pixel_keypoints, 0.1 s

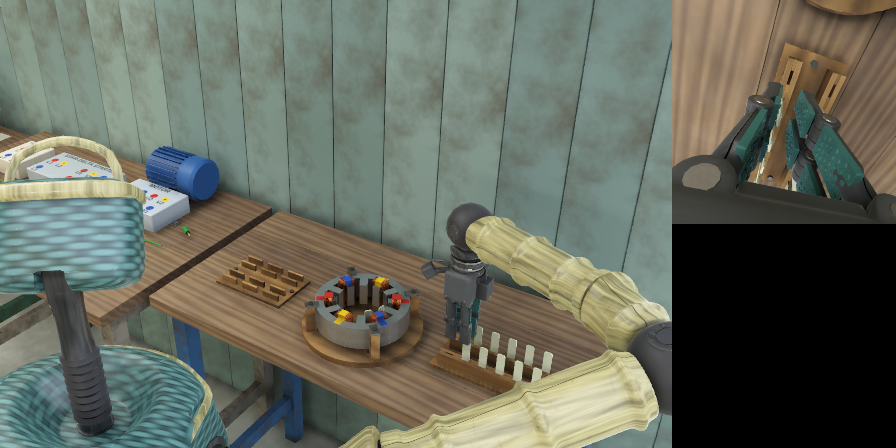R 243 205 1448, 1 87 50, 55 -42 72, 16. Camera 1007, -1 -87 -50

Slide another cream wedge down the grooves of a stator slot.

R627586504619670503627655503
